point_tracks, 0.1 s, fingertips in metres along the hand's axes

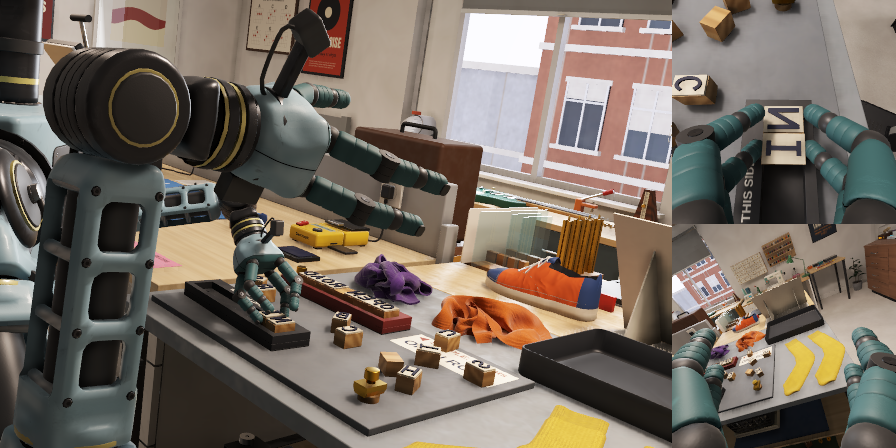R 27 -53 610, 72 8 69, 53 58 -62, 112, tips 19 -66 131, 19 66 131, -19 66 131, -19 -66 131. L -101 143 1280, 34 85 -41, -78 2 -62, 32, tips 19 24 131, 19 -24 131, -19 -26 131, -19 25 131. Base. Camera 458, 13 -97 -19
0: (249.5, 131.5, 0.527)
1: (325.6, 116.1, 0.651)
2: (419.0, 203.3, 0.569)
3 thumb: (0.019, -0.066, 0.131)
4 index: (0.019, 0.066, 0.131)
5 middle: (-0.019, 0.066, 0.131)
6 ring: (-0.019, -0.066, 0.131)
10: (253.1, 246.6, 1.329)
11: (261.2, 309.9, 1.264)
12: (287.2, 307.3, 1.296)
13 thumb: (0.019, 0.024, 0.131)
14 index: (0.019, -0.024, 0.131)
15 middle: (-0.019, -0.026, 0.131)
16 ring: (-0.019, 0.025, 0.131)
base: (0.000, 0.000, 0.000)

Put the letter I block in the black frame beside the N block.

0: (250.4, 131.5, 0.527)
1: (326.3, 116.2, 0.651)
2: (419.7, 203.1, 0.570)
10: (253.1, 248.6, 1.329)
11: (258.3, 312.2, 1.261)
12: (290.2, 308.9, 1.300)
13 thumb: (0.019, 0.032, 0.131)
14 index: (0.019, -0.032, 0.131)
15 middle: (-0.019, -0.019, 0.129)
16 ring: (-0.019, 0.020, 0.129)
